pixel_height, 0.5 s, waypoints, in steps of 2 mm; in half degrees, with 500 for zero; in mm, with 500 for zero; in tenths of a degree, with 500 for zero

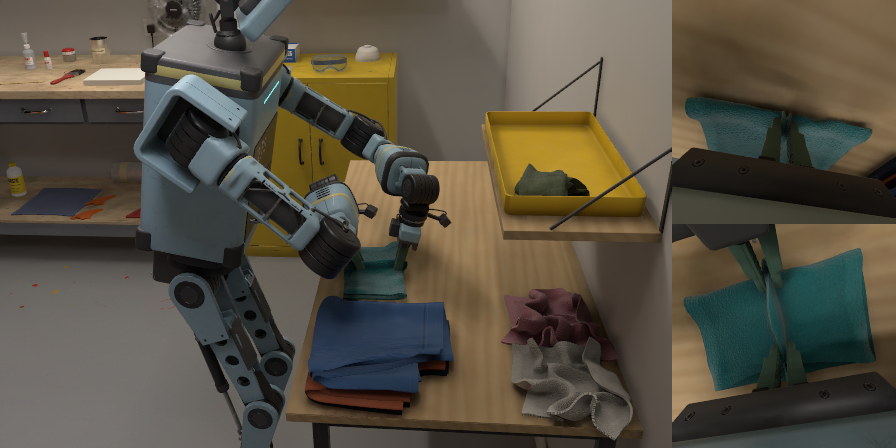R 27 887 1556, 35 94 -1, -5 1 -100, 9. L 123 888 1550, -24 97 2, -5 0 -100, 9. Base. Camera 1717, -2 45 89, 100 4 0

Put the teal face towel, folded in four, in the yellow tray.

R367216481498478499496 L407213481497478504496 B500500500
